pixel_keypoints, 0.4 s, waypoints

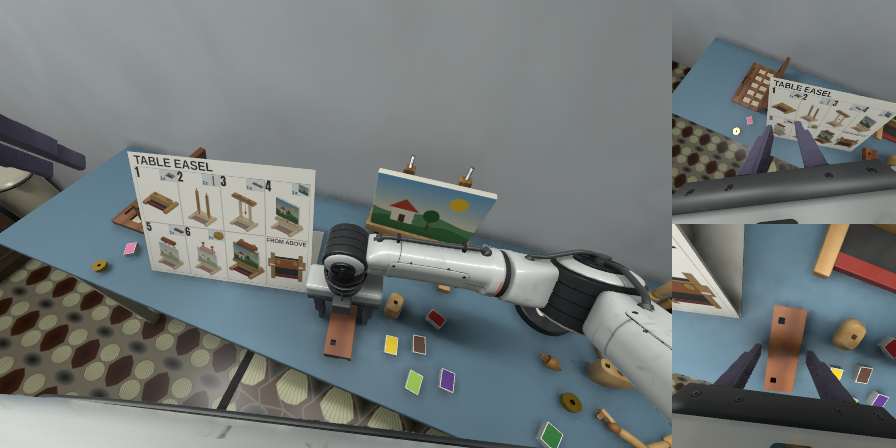R 16 200 572, 0 63 78, 99 13 -11, 83. L -417 -90 389, 4 18 98, 98 -22 0, 40. Base. Camera 607, 0 -63 -78

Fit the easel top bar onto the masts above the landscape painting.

R508606534 L119341501244403502204415501
